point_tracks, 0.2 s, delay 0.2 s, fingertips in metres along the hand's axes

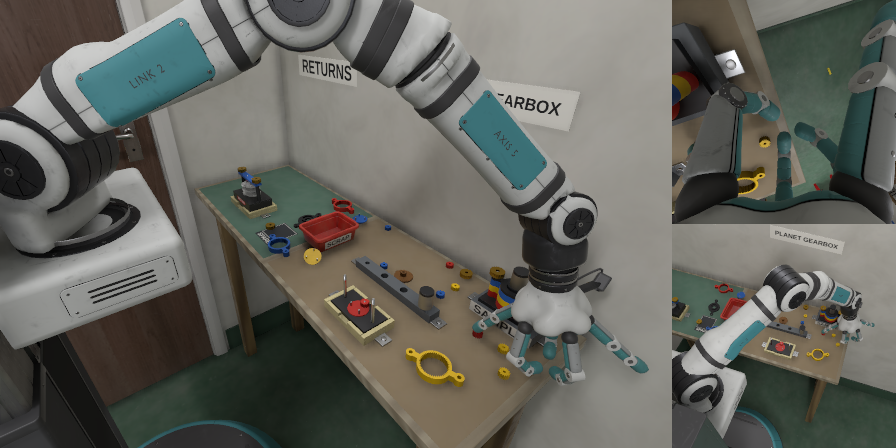R 328 221 564, 15 93 34, -56 37 -74, 26, tips 0 -21 133, 111 -36 131, 12 17 133, -12 17 132, -113 -37 129. Base. Camera 511, -2 -86 -50
0: (550.1, 299.0, 0.523)
1: (548.1, 355.6, 0.582)
2: (544.2, 375.1, 0.547)
3 thumb: (0.000, -0.021, 0.133)
4 index: (0.111, -0.036, 0.131)
5 middle: (0.012, 0.017, 0.133)
6 ring: (-0.012, 0.017, 0.132)
7 little: (-0.113, -0.037, 0.129)
base: (0.000, 0.000, 0.000)

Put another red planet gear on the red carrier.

0: (545.3, 300.8, 0.522)
1: (544.0, 357.6, 0.580)
2: (539.9, 377.3, 0.546)
4 index: (0.113, -0.036, 0.129)
7 little: (-0.112, -0.037, 0.129)
